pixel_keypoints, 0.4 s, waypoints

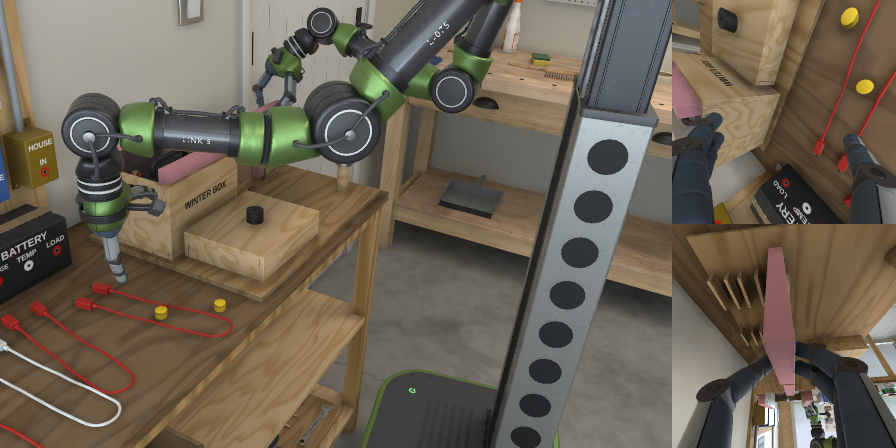R -160 -273 1484, -31 95 -8, 90 26 -36, 15, tips 0 -16 145, 12 16 146, -12 16 146. L -332 16 1025, 3 38 92, -14 92 -37, 126, tips 0 75 145, 12 -74 147, -12 -74 147. Base. Camera 642, 7 -88 -47

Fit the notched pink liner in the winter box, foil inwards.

R450185464430255462437257465t500512495i500489496m500491497 L264359441 B500500500
